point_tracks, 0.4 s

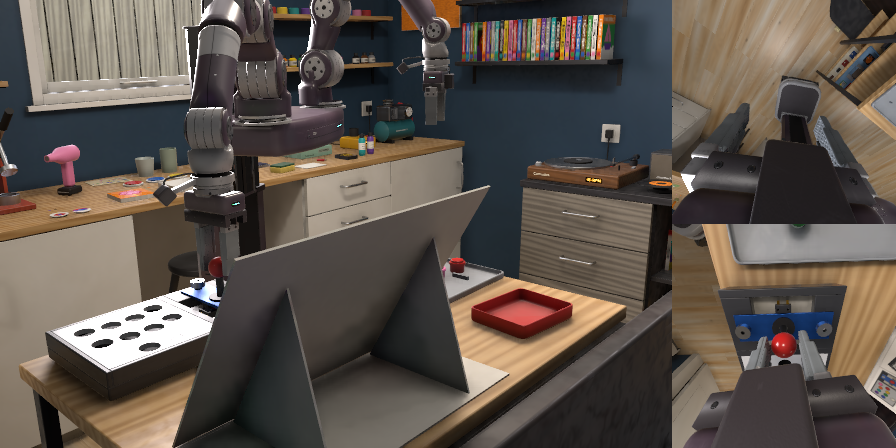R -193 67 1084, 3 97 25, 81 12 -57, 41. L 264 -281 1739, 3 97 26, -34 25 -91, 94. Base. Camera 1263, -3 -97 -25
0: (212.7, 192.2, 1.055)
1: (205.2, 260.5, 1.102)
2: (231.4, 266.3, 1.067)
10: (434.9, 70.9, 1.709)
11: (429.9, 119.5, 1.688)
12: (438.7, 115.1, 1.791)
base: (0.000, 0.000, 0.000)

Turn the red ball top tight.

0: (212.4, 192.4, 1.054)
1: (212.7, 262.8, 1.088)
2: (223.2, 264.3, 1.079)
10: (434.8, 70.9, 1.709)
11: (429.8, 119.5, 1.688)
12: (438.6, 115.1, 1.791)
